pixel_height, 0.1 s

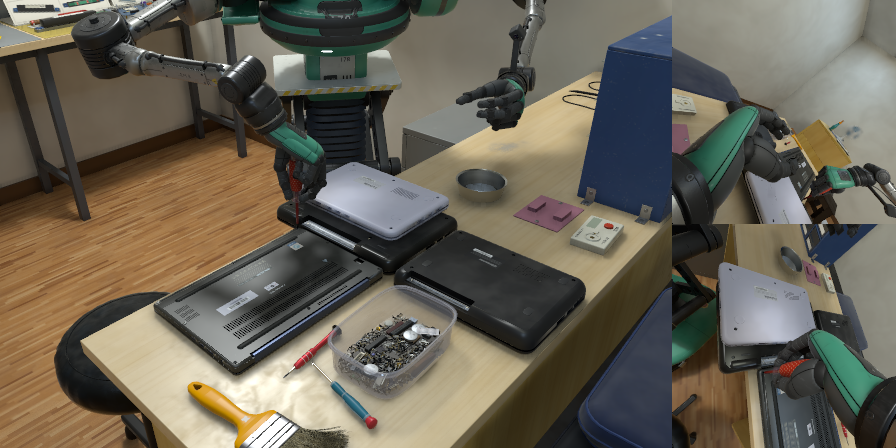R -79 494 934, -14 99 -8, 98 15 13, 10, tips 16 33 124, 24 58 125, 7 57 125, -10 43 56, -22 42 51. L 239 377 1041, -89 2 -46, -46 3 89, 42, tips 15 -18 124, 23 -75 126, 6 -75 125, -10 -40 66, -21 -39 60. Base. Camera 584, -1 51 86, 100 2 0

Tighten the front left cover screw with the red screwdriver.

R295194087500542500491t501516495i498491497m499496499r500500500l500500500 L473103207500500500501t500500500m500500500r500500500l500500500 B500500500
